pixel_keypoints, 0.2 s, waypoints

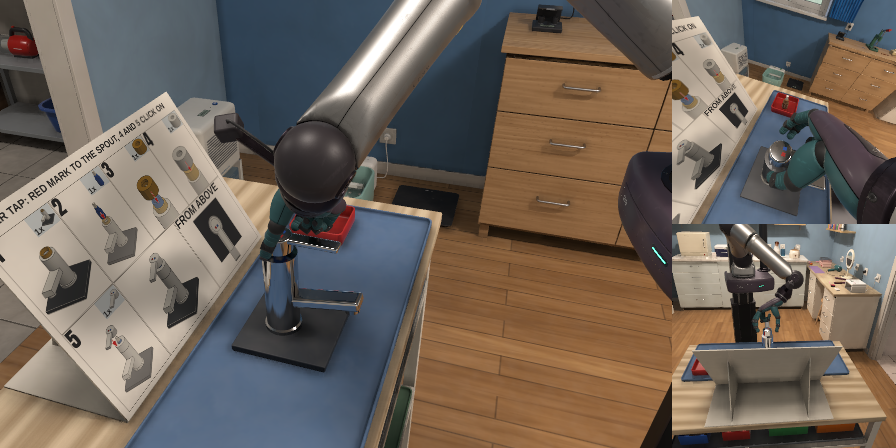R -74 14 763, -39 67 63, 35 -52 78, 62, tips 15 8 124, 24 85 125, 6 85 125, -10 40 64, -22 39 59. Base. Camera 614, 0 -83 -56

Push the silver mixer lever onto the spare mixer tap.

R478395485t500500500i500500500m500500500r500500501l501500499 B500500500
